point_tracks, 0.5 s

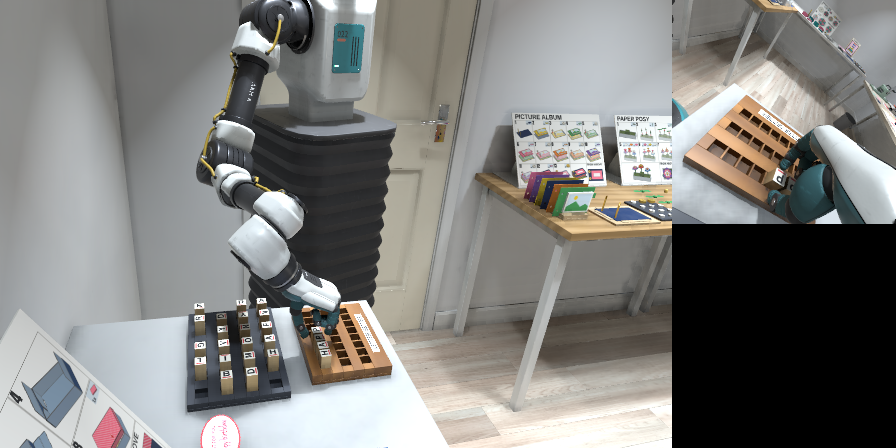R -36 196 887, -3 91 42, 97 -8 24, 15, tips 15 25 124, 15 69 125, 6 43 72, -10 41 62, -21 39 57. Base. Camera 578, 7 -91 -41
0: (316.3, 272.9, 0.836)
1: (305.8, 330.2, 0.882)
2: (324.6, 327.7, 0.891)
3: (0.015, 0.025, 0.124)
4: (0.015, 0.069, 0.125)
5: (0.006, 0.043, 0.072)
6: (-0.010, 0.041, 0.062)
7: (-0.021, 0.039, 0.057)
base: (0.000, 0.000, 0.000)

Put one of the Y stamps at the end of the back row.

0: (309.5, 256.7, 0.827)
1: (301.0, 314.9, 0.875)
2: (316.5, 314.4, 0.878)
3: (0.015, 0.029, 0.124)
4: (0.015, 0.064, 0.125)
5: (0.006, 0.043, 0.074)
6: (-0.010, 0.041, 0.065)
7: (-0.021, 0.039, 0.059)
